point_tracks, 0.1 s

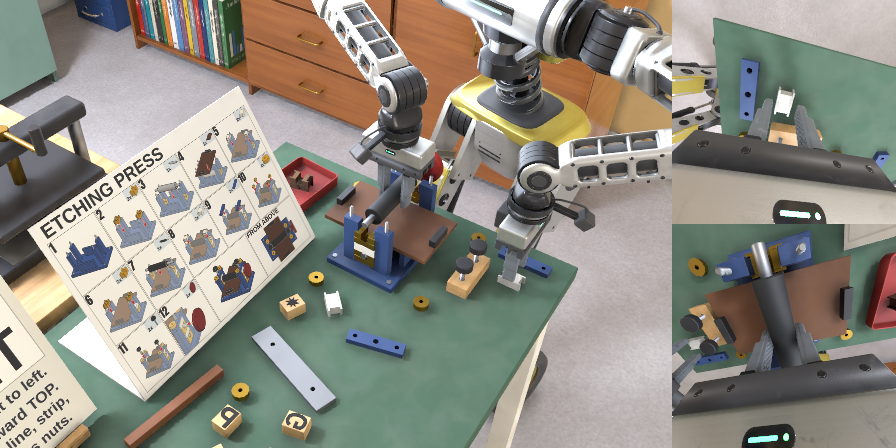R 100 -49 1251, 0 73 68, -82 -39 42, 31. L 297 70 1222, -1 73 68, -57 55 -60, 32. Base. Camera 1761, 0 -73 -68
0: (397.9, 136.9, 1.170)
1: (406.9, 200.1, 1.241)
2: (381.1, 188.8, 1.262)
10: (527.3, 211.1, 1.140)
11: (507.3, 274.4, 1.206)
12: (520.7, 256.0, 1.237)
base: (0.000, 0.000, 0.000)

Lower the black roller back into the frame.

0: (397.8, 137.5, 1.172)
1: (398.9, 197.2, 1.249)
2: (388.7, 192.7, 1.258)
10: (527.4, 210.8, 1.140)
11: (507.4, 274.1, 1.206)
12: (520.8, 255.8, 1.237)
